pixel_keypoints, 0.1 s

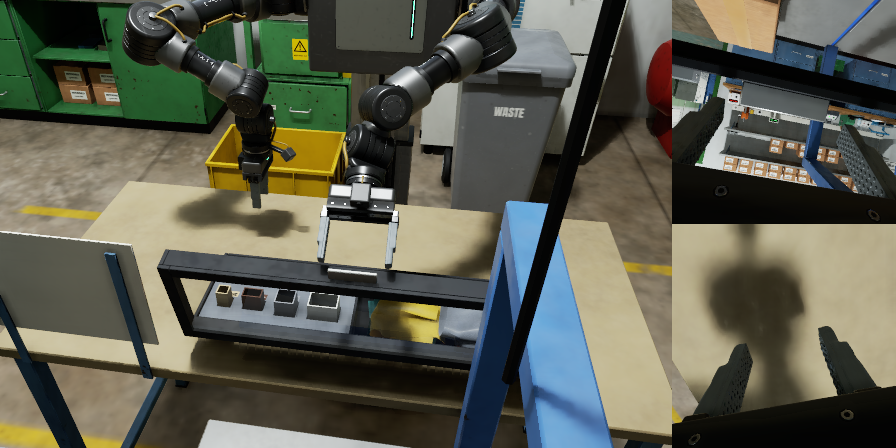R -188 -69 1412, -1 83 55, -15 54 -83, 59. L 31 53 915, -13 89 -43, 99 8 -12, 98. Base. Camera 884, 0 -80 -60

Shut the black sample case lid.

R421393500 L525462497553564496481554497 B500500500
